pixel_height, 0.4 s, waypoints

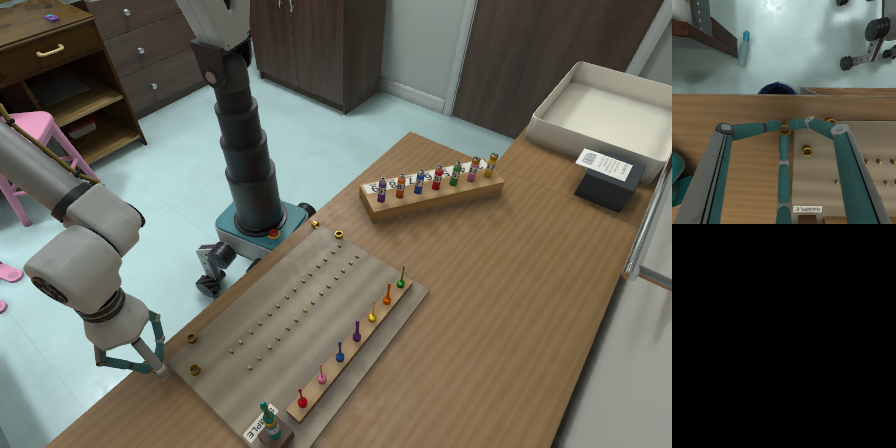R -328 690 295, 0 100 0, 93 0 37, 12, tips 0 -10 198, 11 7 199, -13 7 199. Base. Camera 724, -1 74 67, 100 1 0

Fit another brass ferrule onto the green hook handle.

R202326064500501500488t500512496i481492493m519490492 B500500500
